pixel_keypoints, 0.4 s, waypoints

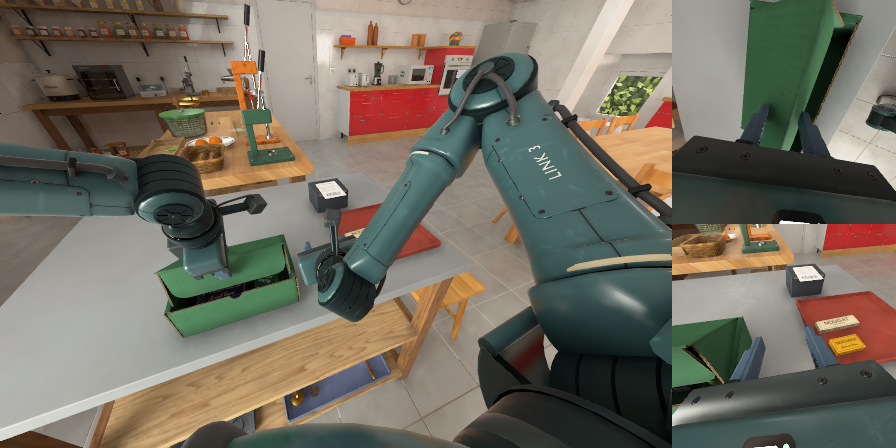R -28 41 495, -20 -23 95, 94 -31 12, 56. L -213 70 423, -15 51 85, 33 83 -44, 42. Base. Head -26 36. Camera 447, 0 -81 -59

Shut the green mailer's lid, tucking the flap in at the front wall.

R505530568478527556504500555 L370547493394602508388550503 B500500500 E500500
